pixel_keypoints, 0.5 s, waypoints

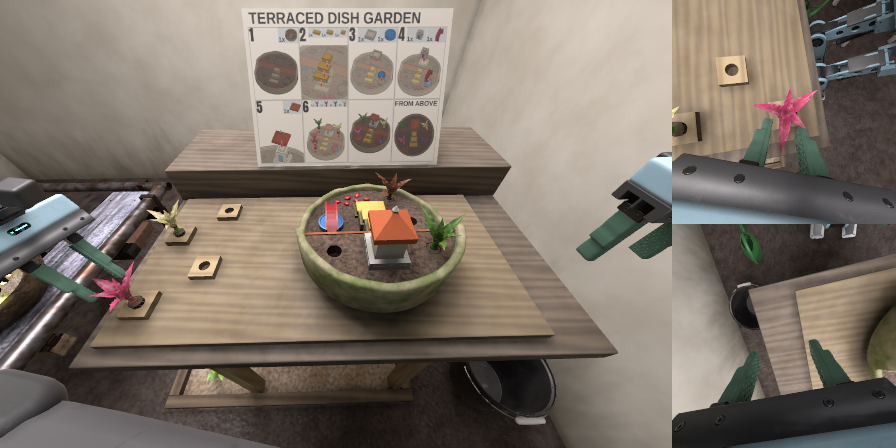R 367 32 290, 2 69 72, -100 4 -1, 62. L -347 87 332, 44 73 52, -32 67 -67, 30. Base. Head 9 46. Camera 379, 0 -69 -72

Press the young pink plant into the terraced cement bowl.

R879415500 L188514538262619533294576530 B500500500
